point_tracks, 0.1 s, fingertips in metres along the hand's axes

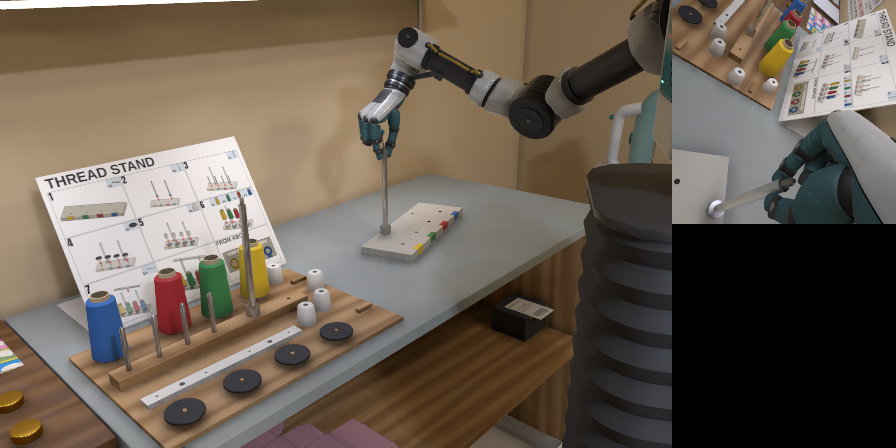R 103 -158 1338, 5 94 34, -81 24 -54, 2, tips 15 33 124, 16 56 126, 6 44 74, -10 41 66, -21 39 60. Base. Camera 523, -5 -94 -34
0: (380.2, 96.9, 1.297)
1: (385.3, 150.8, 1.344)
2: (377.7, 152.6, 1.332)
3 thumb: (0.015, 0.033, 0.124)
4 index: (0.016, 0.056, 0.126)
5 middle: (0.006, 0.044, 0.074)
6 ring: (-0.010, 0.041, 0.066)
7 little: (-0.021, 0.039, 0.060)
base: (0.000, 0.000, 0.000)

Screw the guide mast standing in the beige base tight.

0: (380.8, 96.9, 1.298)
1: (386.6, 151.3, 1.340)
2: (377.7, 152.1, 1.337)
3 thumb: (0.016, 0.048, 0.119)
4 index: (0.018, 0.042, 0.120)
5 middle: (0.006, 0.044, 0.071)
6 ring: (-0.010, 0.041, 0.064)
7 little: (-0.021, 0.039, 0.058)
